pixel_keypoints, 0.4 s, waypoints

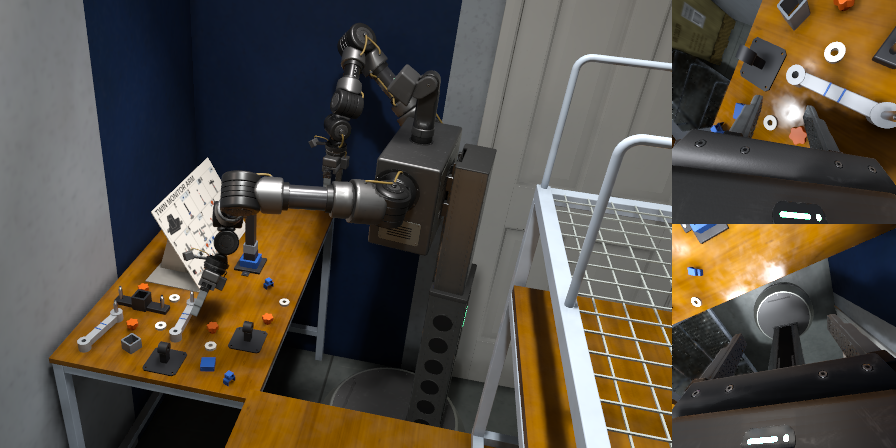R -11 -123 2059, -7 86 50, 33 -46 83, 110. L -395 241 1766, -40 91 -5, -14 -1 99, 56. Base. Camera 2013, 7 -86 -50

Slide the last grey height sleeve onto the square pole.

R498393500 L344583488315634472326646482 B500500500
